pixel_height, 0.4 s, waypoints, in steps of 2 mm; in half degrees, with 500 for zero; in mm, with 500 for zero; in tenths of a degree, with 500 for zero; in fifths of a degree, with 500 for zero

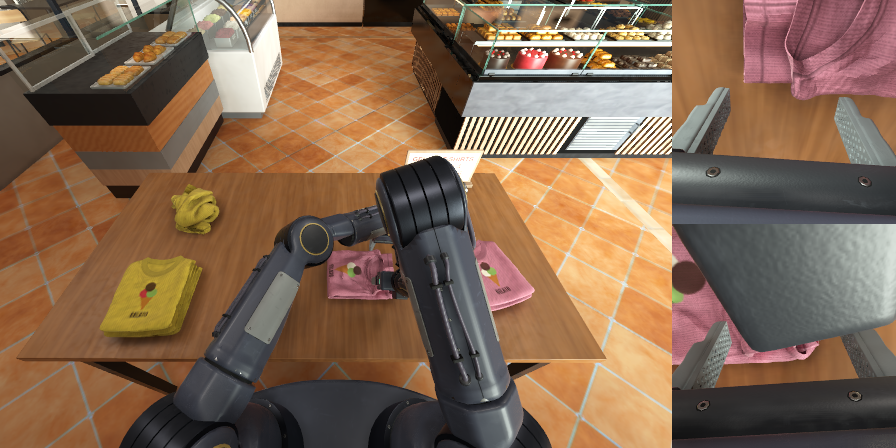R 159 724 404, -9 87 48, 99 10 0, 84. L 161 726 533, -9 98 20, -100 -9 0, 80. Base. Head 0 49. Camera 1593, 0 75 66, 100 0 0

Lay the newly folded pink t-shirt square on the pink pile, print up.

R386288412500500500500 L382254411 B500500500 E501500
